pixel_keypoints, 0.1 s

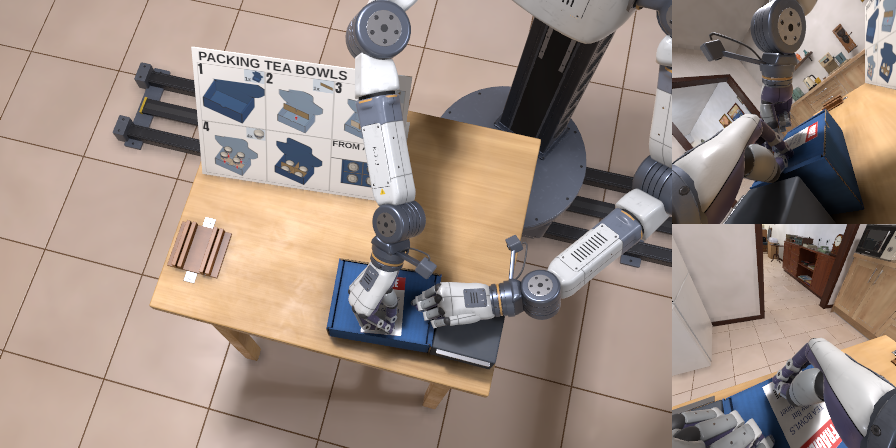R 93 190 1401, 33 67 67, -82 55 -15, 0, tips 15 40 124, 23 47 124, 5 46 121, -10 43 56, -22 42 51. L 160 153 1421, -63 30 71, 77 17 61, 0, tips 12 -50 119, 20 -54 127, 6 -44 67, -10 -42 59, -22 -40 54. Base. Camera 1478, -5 -33 -94

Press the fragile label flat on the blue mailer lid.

R529602502553654503542665502t502513496i500498499m500502502r500500500l500500500 L630600504586623504578622504t503503502i499509497m500500497r500499498l500499498 B500500500
